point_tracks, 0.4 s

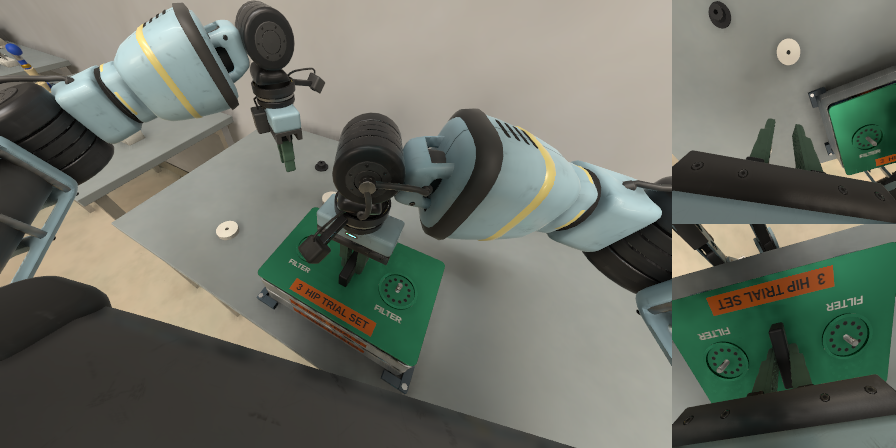R 30 68 390, -2 65 76, -87 -39 31, 16. L -104 -135 481, -1 64 77, 43 70 -57, 26. Base. Camera 1288, 0 -63 -78
0: (359.3, 215.6, 0.298)
1: (361.6, 266.4, 0.385)
2: (343.2, 257.3, 0.396)
10: (275.6, 100.8, 0.388)
11: (289.9, 165.8, 0.468)
12: (283.4, 154.3, 0.494)
base: (0.000, 0.000, 0.000)

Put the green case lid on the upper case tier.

0: (359.3, 213.7, 0.303)
1: (358.3, 264.4, 0.388)
2: (348.0, 259.5, 0.395)
10: (275.7, 100.7, 0.388)
11: (289.9, 165.8, 0.467)
12: (283.5, 154.3, 0.494)
